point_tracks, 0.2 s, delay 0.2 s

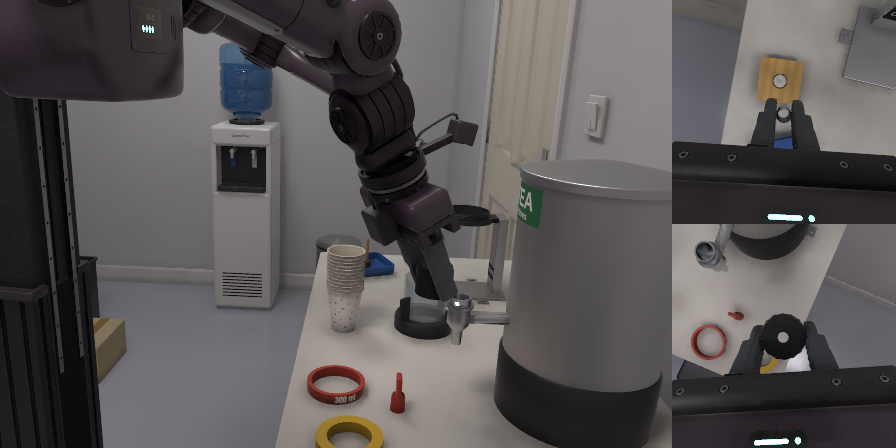R 109 63 642, 36 84 41, 42 25 -87, 40. L 187 -20 1395, 37 89 28, 9 26 -96, 15. Base. Camera 475, 3 -96 -26
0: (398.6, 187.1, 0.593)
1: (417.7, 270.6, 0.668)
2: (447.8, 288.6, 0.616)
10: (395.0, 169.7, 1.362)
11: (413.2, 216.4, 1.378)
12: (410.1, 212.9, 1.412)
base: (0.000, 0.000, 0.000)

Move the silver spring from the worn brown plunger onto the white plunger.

0: (398.4, 187.1, 0.592)
1: (419.7, 271.9, 0.664)
2: (444.9, 287.0, 0.620)
10: (407.5, 171.1, 1.371)
11: (425.2, 217.3, 1.390)
12: (422.4, 214.3, 1.418)
